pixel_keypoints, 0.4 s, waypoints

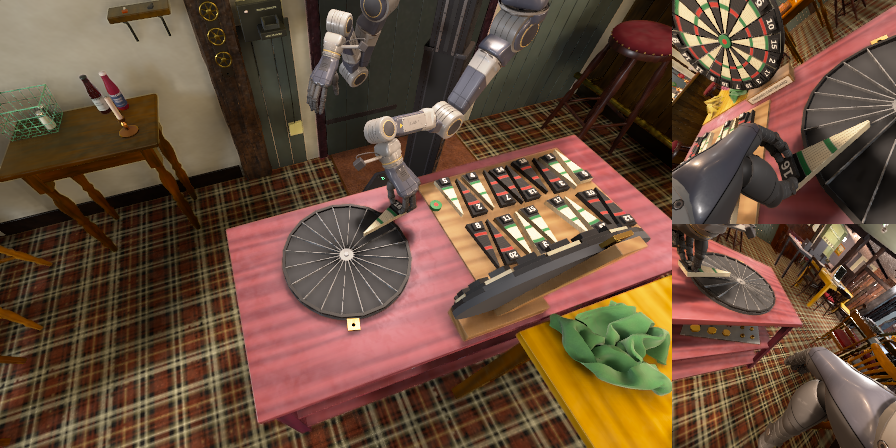R -27 -428 1164, 3 58 82, -50 72 -49, 96, tips 15 -12 123, 21 106 124, 4 106 125, -13 107 122, -28 104 102. L 190 -58 1017, 5 56 82, -63 -62 46, 26, tips 16 -26 124, 24 -67 125, 6 -67 125, -10 -43 56, -22 -42 51. Base. Camera 887, -3 -58 -82

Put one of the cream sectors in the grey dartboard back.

R490267500500303500483329500 L563432505555467501563476508t502478493i498513496m499511496r500500500l500500500 B500500500
